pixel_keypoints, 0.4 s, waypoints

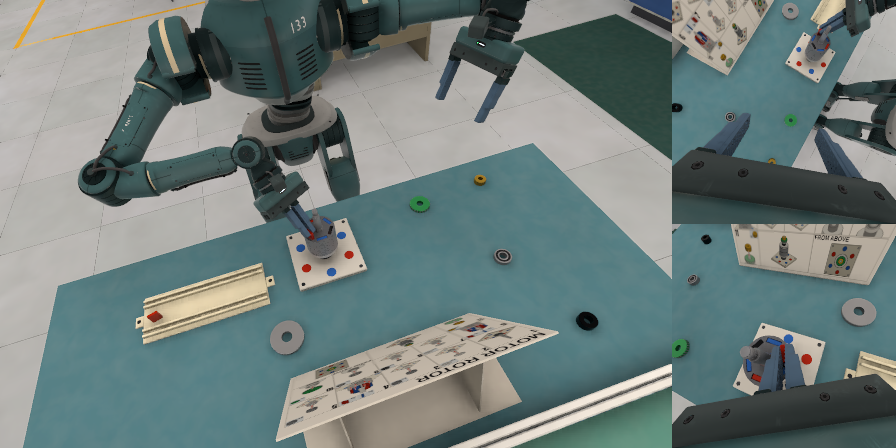R -65 13 808, 56 78 30, -67 63 -39, 6. L 240 -230 691, -25 76 60, -56 -62 55, 90. Base. Camera 1591, -11 -60 -79

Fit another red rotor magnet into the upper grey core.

R439445505476502507465517502 L654220500602302500646339500 B500500500
